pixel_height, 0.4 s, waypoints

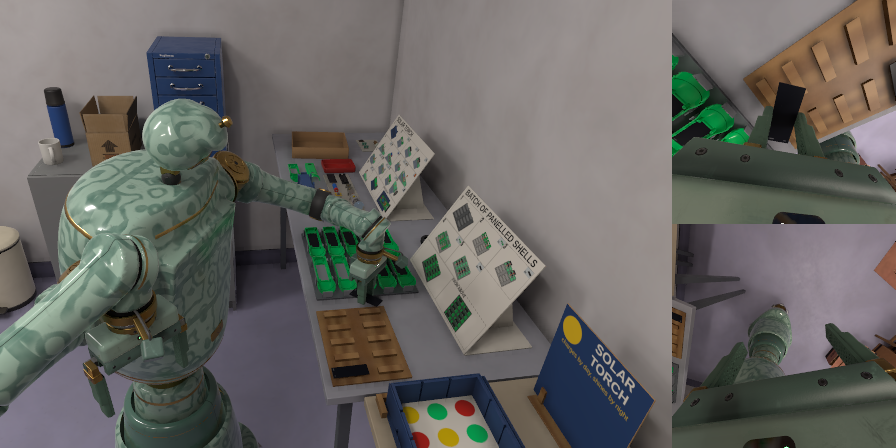R -246 578 502, 2 100 0, -64 1 -77, 110. L 124 812 1016, 1 100 0, -56 0 -83, 31. Base. Camera 895, 3 51 86, 100 -6 0

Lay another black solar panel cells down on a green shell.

R145380317500500500500 L350268082502557501494
